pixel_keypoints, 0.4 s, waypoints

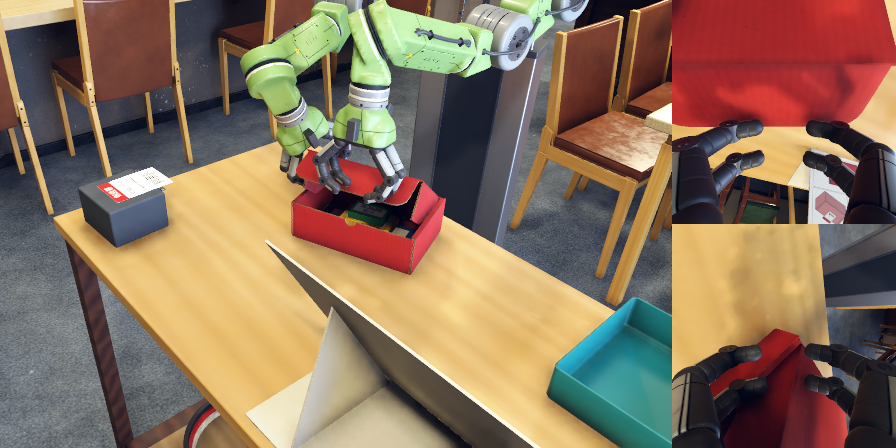R -23 -106 1205, 35 56 75, 79 -61 10, 41, tips 19 -29 131, 18 28 131, -18 30 131, -18 -25 128. L 32 -46 997, -10 89 45, 88 29 -38, 41, tips 19 29 131, 18 -28 130, -18 -28 130, -18 29 131. Base. Camera 672, 4 -83 -56

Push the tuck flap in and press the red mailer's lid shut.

R464357502476433503500405503t500500500i500500500m500496500r500493505 L531377528540489526504472527t500500500i500500500m500500500r500500500 B500500500
